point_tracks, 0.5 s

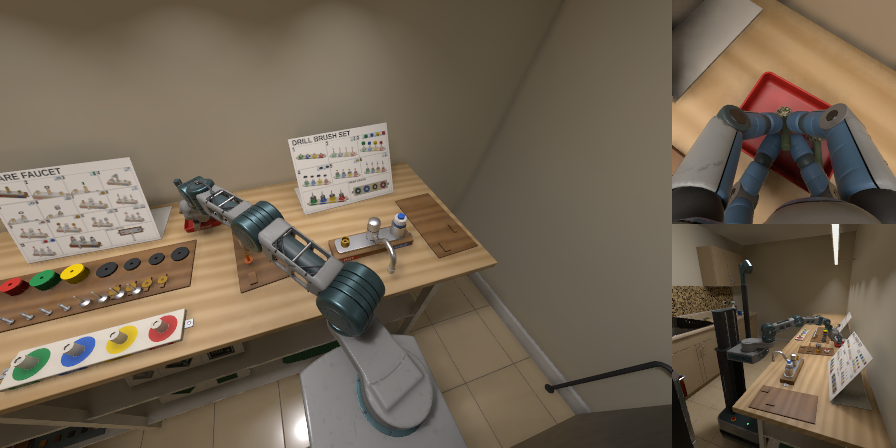R -534 -32 902, -46 25 85, 89 12 45, 14, tips 0 -15 157, 17 0 157, 0 18 158, -15 0 157. Base. Head -16 47. Camera 683, 0 -68 -73
0: (197.2, 205.1, 0.800)
1: (193.5, 214.1, 0.895)
2: (203.5, 215.3, 0.910)
3: (0.000, -0.015, 0.157)
4: (0.017, 0.000, 0.157)
5: (0.000, 0.018, 0.158)
6: (-0.015, 0.000, 0.157)
base: (0.000, 0.000, 0.000)
head: (-0.279, 0.821)

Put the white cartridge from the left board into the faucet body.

0: (195.9, 200.9, 0.773)
1: (189.5, 209.7, 0.864)
2: (205.1, 212.4, 0.887)
3: (0.000, -0.025, 0.157)
4: (0.026, 0.000, 0.157)
5: (0.000, 0.026, 0.157)
6: (-0.025, 0.000, 0.157)
head: (-0.277, 0.820)
